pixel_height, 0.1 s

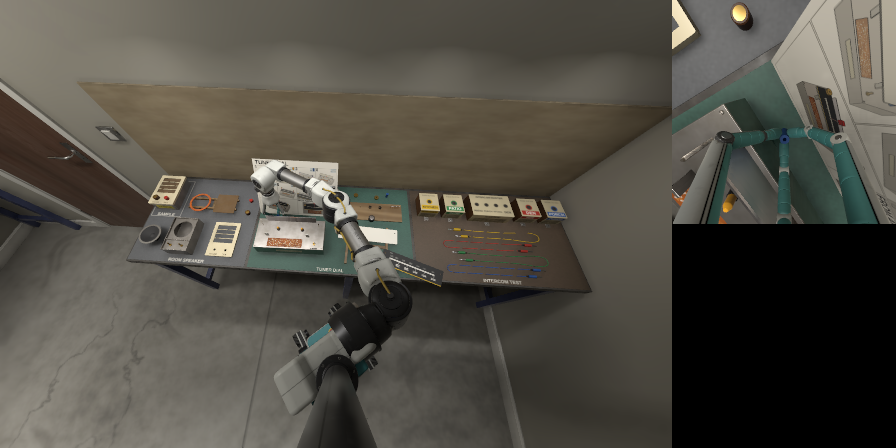R -310 1039 591, -1 100 -5, 88 3 47, 8, tips 0 -10 199, 9 6 199, -9 6 199. Base. Head -35 62. Camera 1080, 0 89 46, 100 0 0

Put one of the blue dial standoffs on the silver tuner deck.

R273211095500498500492t500511496i485490494m515491494 E501500
